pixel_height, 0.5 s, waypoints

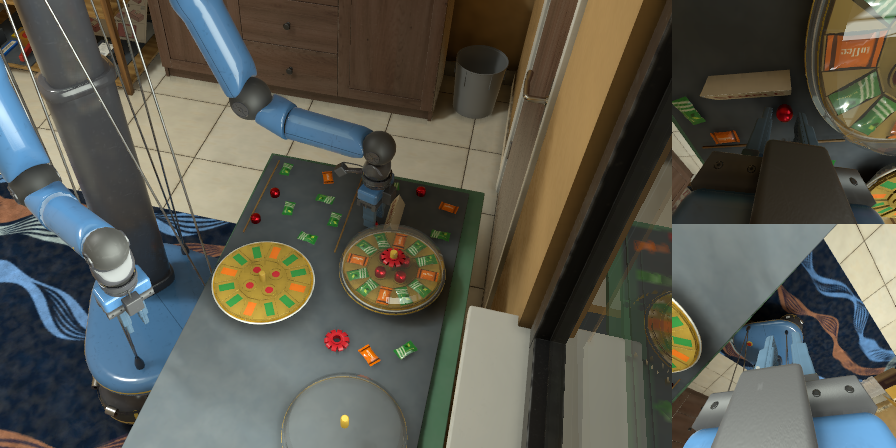R -394 1090 723, 0 100 0, -76 0 -66, 23. L 98 1168 1074, 0 100 0, -51 0 -86, 34. Base. Camera 1211, 0 74 67, 100 0 0

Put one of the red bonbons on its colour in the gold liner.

R134319121500500500500 L372222025500500500496 B500500500
